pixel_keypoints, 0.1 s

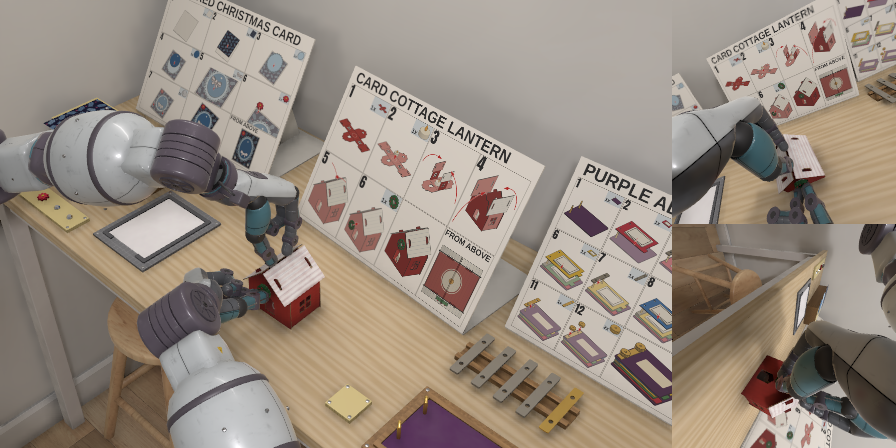R -132 112 1351, 70 1 71, -67 -34 66, 0, tips 21 47 154, 25 66 156, 9 54 88. L -92 42 1351, 11 83 55, -65 48 -59, 4, tips 21 -41 153, 24 -75 155, 9 -55 93. Base. Camera 1006, 0 -78 -63

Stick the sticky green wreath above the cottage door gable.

R354610500419608500412601500t501503499i500496499m500500500 L431447503437549502449535504t499500500i500500500m500500500 B500500500
